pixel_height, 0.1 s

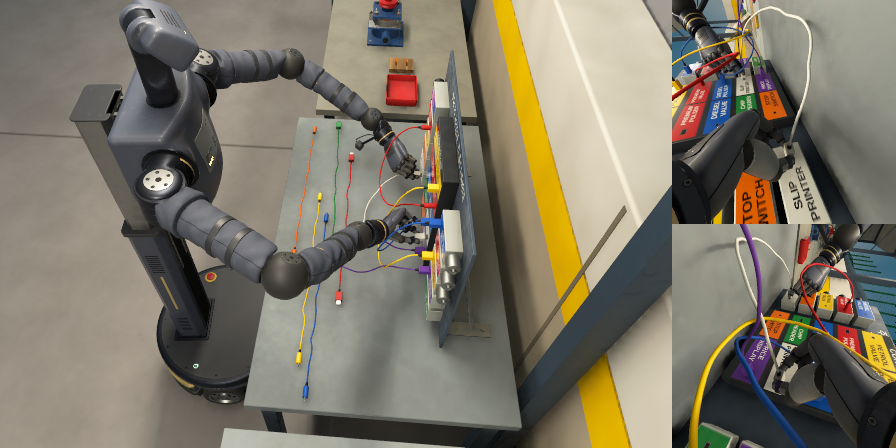R 219 1121 852, 85 53 -8, 9 0 100, 5, tips 16 32 124, 16 59 125, 6 45 62, -11 43 56, -22 41 51. L 254 1182 1154, 81 58 -8, 9 2 100, 4, tips 15 -33 124, 16 -60 125, 7 -45 62, -11 -43 56, -22 -41 50. Base. Camera 1260, 0 78 62, 100 0 0

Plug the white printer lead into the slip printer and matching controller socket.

R416236137500500501495t504535483i507465481m500500500r500500499l501500500 L416172076500499500496t503469486i507535481m500500500r500500500l500500500 B500500500
